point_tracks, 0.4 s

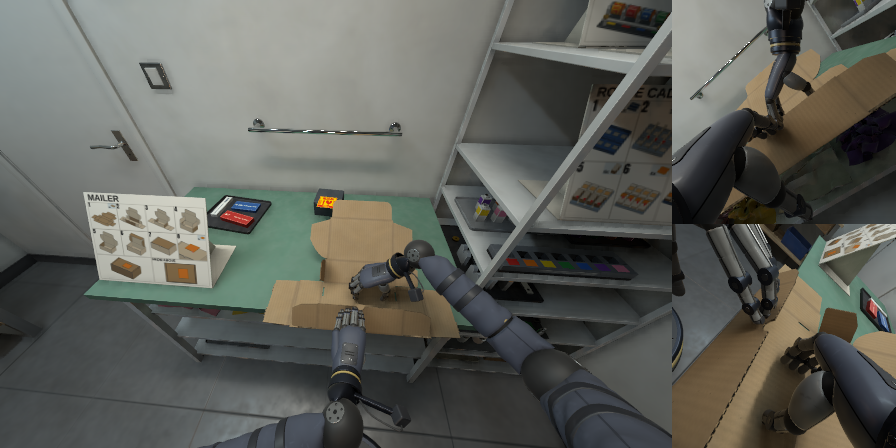R 102 224 688, 0 74 67, -100 -6 6, 64, tips 15 7 124, 21 86 125, 4 85 125, -13 86 122, -28 88 109. L 53 295 584, 8 30 95, -13 95 -29, 96, tips 15 12 123, 21 -106 124, 5 -106 125, -12 -107 122, -28 -104 102. Base. Head 5 42. Camera 1441, 0 -75 -66
0: (372.9, 272.7, 0.608)
1: (382.0, 297.0, 0.686)
2: (354.6, 294.8, 0.691)
3: (0.015, 0.007, 0.124)
4: (0.021, 0.086, 0.125)
5: (0.004, 0.085, 0.125)
6: (-0.013, 0.086, 0.122)
7: (-0.028, 0.088, 0.109)
10: (355.6, 346.4, 0.470)
11: (352.9, 361.1, 0.567)
12: (357.5, 312.4, 0.601)
13: (0.015, 0.012, 0.123)
14: (0.021, -0.106, 0.124)
15: (0.005, -0.106, 0.125)
16: (-0.012, -0.107, 0.122)
17: (-0.028, -0.104, 0.102)
base: (0.000, 0.000, 0.000)
head: (0.085, 0.730)

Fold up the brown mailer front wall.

0: (372.9, 275.4, 0.616)
1: (381.6, 299.4, 0.693)
2: (355.4, 297.3, 0.699)
3: (0.015, 0.009, 0.124)
10: (328.2, 338.9, 0.470)
11: (328.7, 363.0, 0.554)
12: (339.1, 313.8, 0.601)
13: (0.016, 0.012, 0.123)
15: (0.005, -0.113, 0.124)
16: (-0.013, -0.107, 0.121)
17: (-0.028, -0.105, 0.102)
